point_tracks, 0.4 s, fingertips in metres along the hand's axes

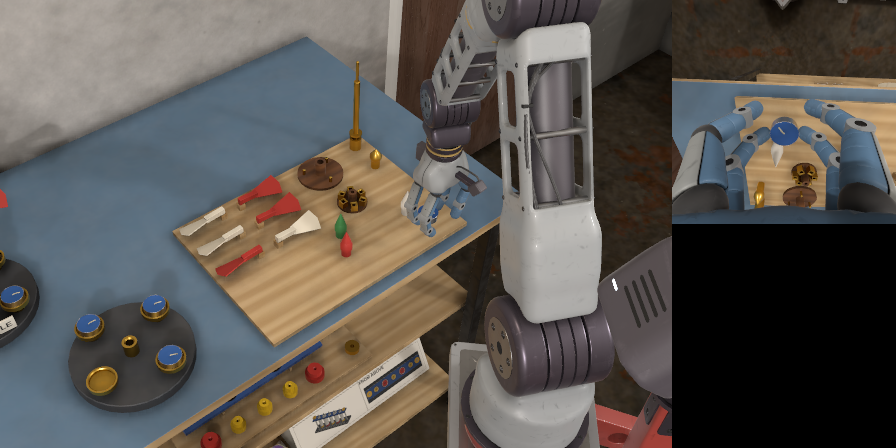R 175 -16 1432, 0 69 73, -74 49 -46, 45, tips 18 -31 147, 18 31 147, -18 25 149, -18 -25 149. Camera 1906, 0 -69 -73
0: (441.0, 163.4, 1.345)
1: (447.2, 205.1, 1.448)
2: (422.0, 223.2, 1.417)
3 thumb: (0.018, -0.031, 0.147)
4 index: (0.018, 0.031, 0.147)
5 middle: (-0.018, 0.025, 0.149)
6 ring: (-0.018, -0.025, 0.149)

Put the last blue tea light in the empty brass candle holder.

0: (390.1, 176.1, 1.292)
1: (398.1, 217.4, 1.397)
2: (374.7, 239.0, 1.362)
5 middle: (-0.018, 0.020, 0.148)
6 ring: (-0.018, -0.020, 0.148)
